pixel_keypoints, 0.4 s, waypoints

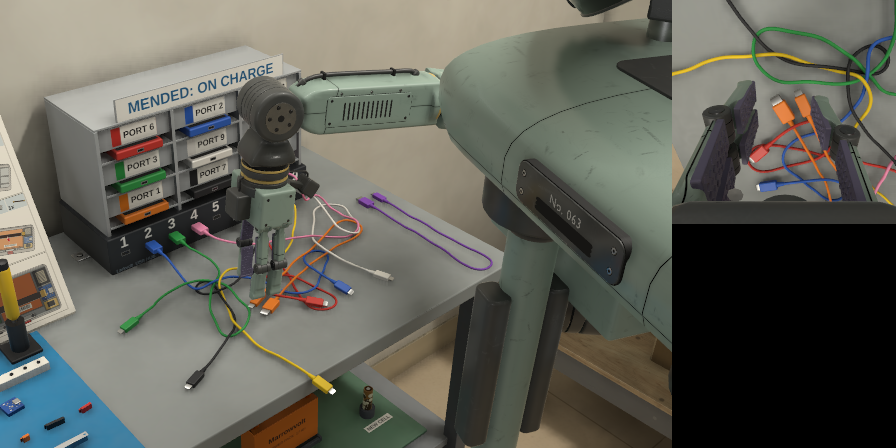R -113 70 1163, -12 88 46, -56 -44 70, 46. Base. Camera 737, 2 -85 -52

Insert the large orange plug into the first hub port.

R443444527457570528417553508 B500501500
